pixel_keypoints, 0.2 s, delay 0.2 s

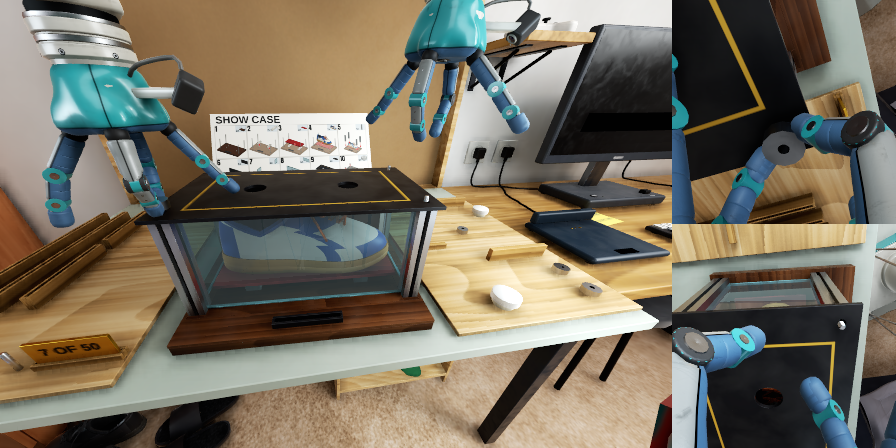R 124 -126 301, -1 87 49, -67 36 -65, 34, tips 0 -24 123, 96 0 109, 0 24 123, -93 0 112. L -205 -25 255, 0 87 49, 52 41 -75, 16, tips 0 15 122, 83 0 119, 0 -15 122, -75 0 122. Base. Head -32 29. Camera 296, 0 -88 -48

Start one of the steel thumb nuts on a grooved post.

R614179499i499500500m500500500r497500497 L267280502307477497330460500t500501500i501500500m500499500r500500500 B500500500 E501500
